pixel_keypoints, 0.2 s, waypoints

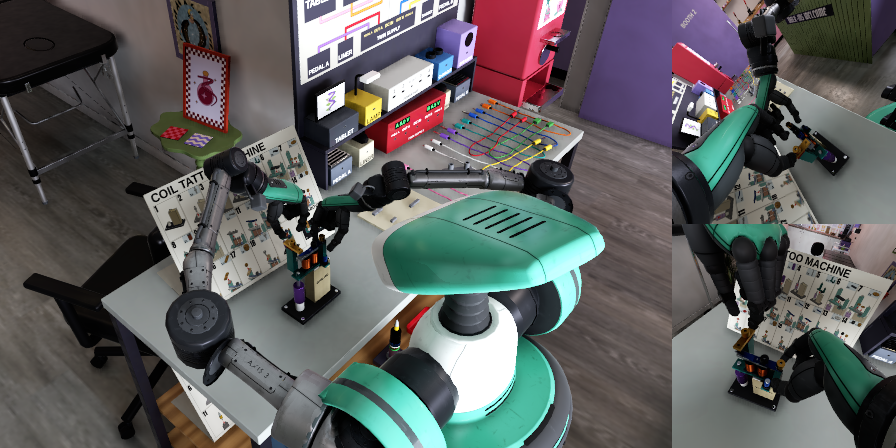R -27 37 1332, -32 88 35, -75 -46 48, 15, tips 16 25 124, 16 68 125, 6 43 71, -10 41 61, -22 41 56. L -94 11 1255, 4 75 66, -88 34 -33, 12, tips 16 -28 124, 15 -66 126, 7 -43 74, -10 -41 66, -21 -39 59. Base. Camera 1950, 0 -76 -65

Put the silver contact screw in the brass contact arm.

R504451500494530499480517501t500499499i500499500m500500502r500500505l500500502 L448438500446512499462502501t500500500i500500500m500500500r500500500l500500500 B500500500
